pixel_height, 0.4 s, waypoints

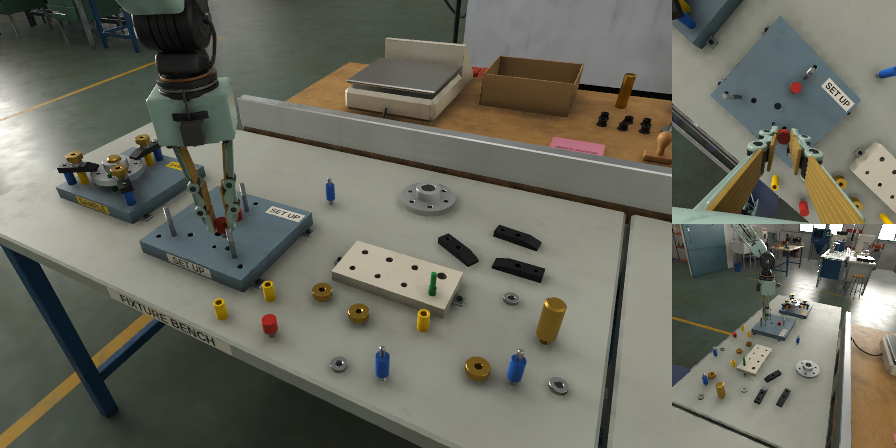R -235 476 704, 1 100 -1, 99 0 11, 23. Base. Camera 579, -3 58 81, 100 5 0

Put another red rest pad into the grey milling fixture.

R222224084501500501490 B500500500
